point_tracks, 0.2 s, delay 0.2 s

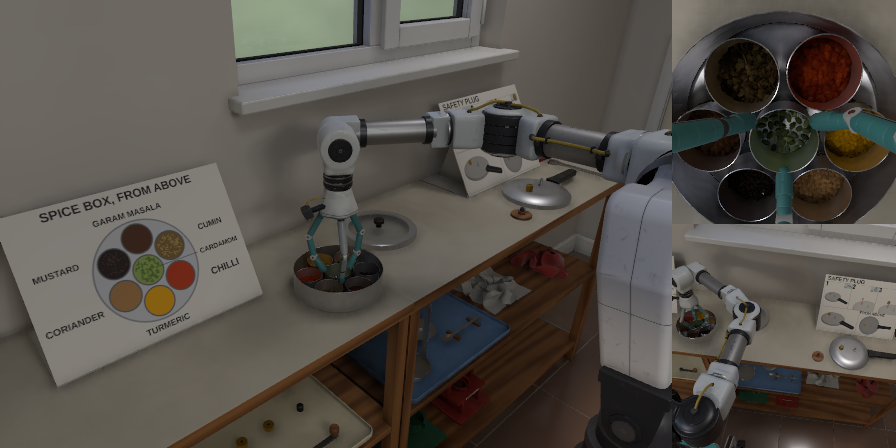R 4 103 1138, 0 89 46, -19 -45 87, 52, tips 0 -33 199, 28 16 199, -28 17 199. Base. Camera 656, 0 -89 -46
0: (336.9, 221.4, 1.083)
1: (340.1, 278.7, 1.107)
2: (333.8, 261.3, 1.170)
3: (0.000, -0.033, 0.199)
4: (0.028, 0.016, 0.199)
5: (-0.028, 0.017, 0.199)
base: (0.000, 0.000, 0.000)

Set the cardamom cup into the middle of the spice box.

0: (336.9, 223.7, 1.085)
1: (340.3, 281.3, 1.107)
2: (333.6, 262.9, 1.174)
3: (0.000, -0.036, 0.199)
4: (0.030, 0.017, 0.199)
5: (-0.030, 0.018, 0.199)
